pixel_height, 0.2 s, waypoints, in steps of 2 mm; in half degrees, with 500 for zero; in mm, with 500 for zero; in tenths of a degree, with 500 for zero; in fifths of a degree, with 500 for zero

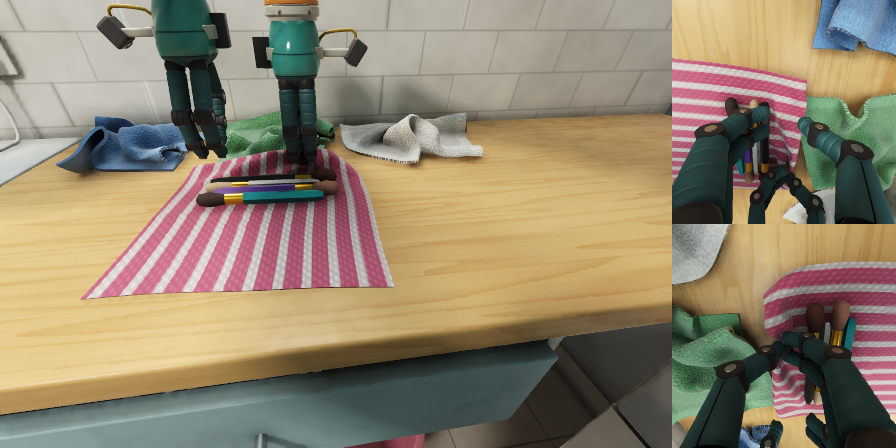R -47 143 386, 0 100 -1, 9 -1 -100, 0, tips 0 -5 145, 12 6 146, -12 6 146. L -157 123 368, 0 100 1, -10 -1 100, 30, tips 0 24 146, 12 -23 147, -12 -23 146. Base. Head -11 35. Camera 1059, 0 57 82, 100 0 0

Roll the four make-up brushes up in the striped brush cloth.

R301149458500498501500t500524485i500480489m500481490 L217144463500500500499t500500500i500500500m500500501 B500500500 E500498
